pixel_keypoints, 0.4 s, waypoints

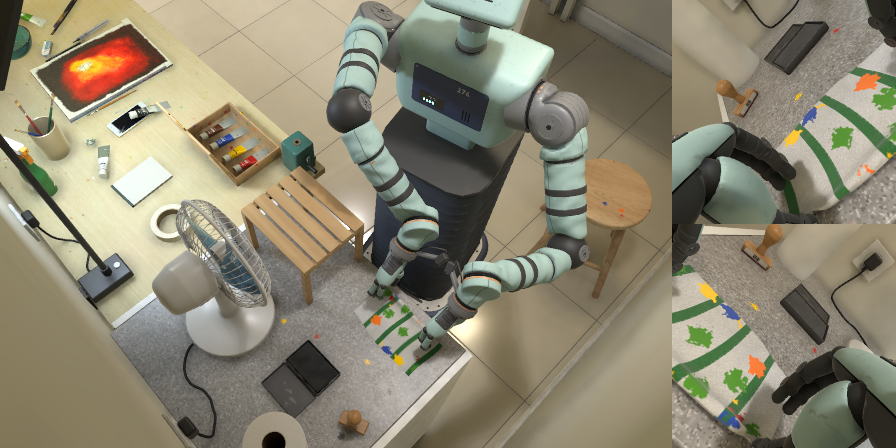R 119 153 1370, 1 51 86, -75 57 -33, 32, tips 13 17 104, 18 62 106, 3 62 106. L 219 252 1311, 2 50 86, 76 -57 32, 32, tips 13 -17 105, 18 -62 105, 4 -62 106. Base. Camera 2171, -1 -50 -86

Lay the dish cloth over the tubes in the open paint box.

R555567518557591515543608517t500500500i500500500m500501500 L602640518601660515587679516t500500500i500500500m500499500 B500500500
